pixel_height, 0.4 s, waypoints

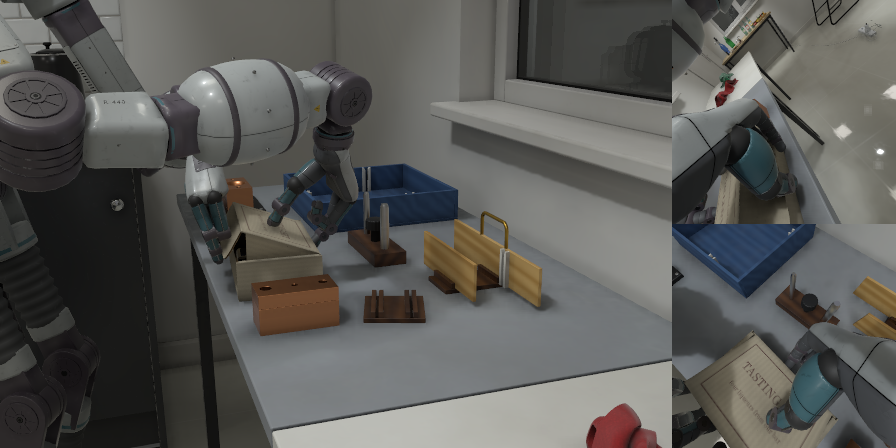R -74 355 1237, -63 78 -6, 65 56 52, 50, tips 21 11 153, 21 107 155, 9 54 93. L -212 379 1216, 13 99 3, -22 0 98, 24, tips 21 -27 153, 22 -88 154, 9 -55 93. Base. Camera 440, -1 27 96, 100 3 0

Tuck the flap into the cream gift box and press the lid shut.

R298224088491494510495t500500500i502491500m500500500 L220234082500500500498t500499500i500501500m500501500 B500500500
